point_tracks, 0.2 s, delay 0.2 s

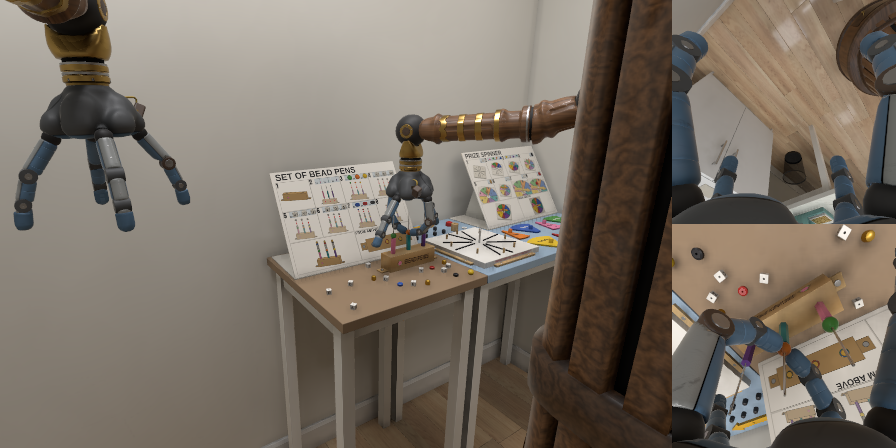R 204 28 1069, 3 96 28, -68 -19 71, 12, tips 0 -16 162, 134 0 167, 0 16 164, -134 0 166. L -355 -28 604, 3 96 28, 79 -19 59, 195, tips 0 110 179, 110 0 179, 0 -110 179, -110 0 179. Base. Camera 1225, -2 -96 -28
0: (408.8, 191.0, 1.035)
1: (412.3, 234.3, 1.058)
2: (403.0, 231.9, 1.080)
3: (0.000, -0.016, 0.162)
4: (0.134, 0.000, 0.167)
5: (0.000, 0.016, 0.164)
6: (-0.134, 0.000, 0.166)
10: (95.5, 127.1, 0.570)
11: (180.4, 195.0, 0.667)
12: (24.9, 217.7, 0.541)
13: (0.000, 0.110, 0.179)
14: (0.110, 0.000, 0.179)
15: (0.000, -0.110, 0.179)
16: (-0.110, 0.000, 0.179)
base: (0.000, 0.000, 0.000)

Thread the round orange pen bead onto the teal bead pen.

0: (408.8, 191.0, 1.035)
1: (413.3, 234.6, 1.055)
2: (401.9, 231.6, 1.083)
3: (0.000, -0.019, 0.162)
4: (0.135, 0.000, 0.166)
5: (0.000, 0.020, 0.164)
6: (-0.135, 0.000, 0.166)
